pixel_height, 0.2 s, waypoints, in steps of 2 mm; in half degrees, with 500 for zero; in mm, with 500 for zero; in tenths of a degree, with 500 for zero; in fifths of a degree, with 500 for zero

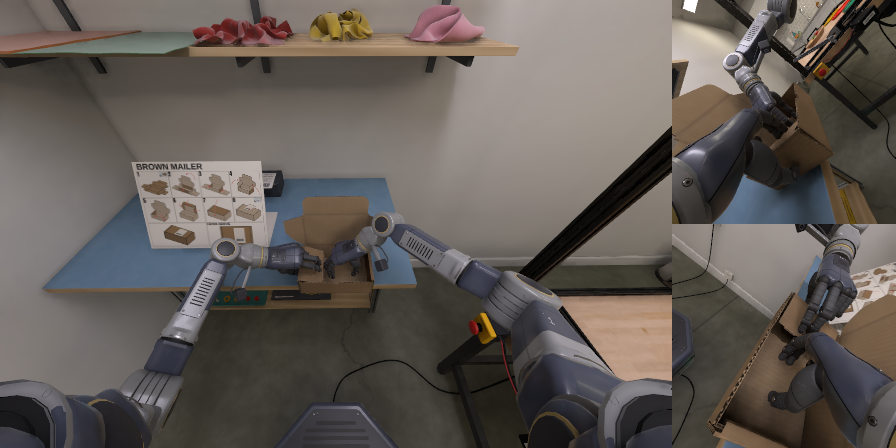R 23 621 396, 0 100 0, -100 0 -1, 51, tips 15 14 125, 24 80 125, 6 80 125, -10 41 66, -22 39 60. L -93 592 389, 41 87 26, -90 43 -1, 57, tips 15 -15 125, 24 -90 126, 6 -85 125, -10 -40 66, -21 -39 60. Base. Head 0 45. Camera 1439, 0 71 71, 100 0 0

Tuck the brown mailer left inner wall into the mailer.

R342274404499500499498t498503500i500500500m500501500r500500500l500500500 L305270421499500510498t499498500i500498500m500501500r500500500l500500500 B500500500 E499500
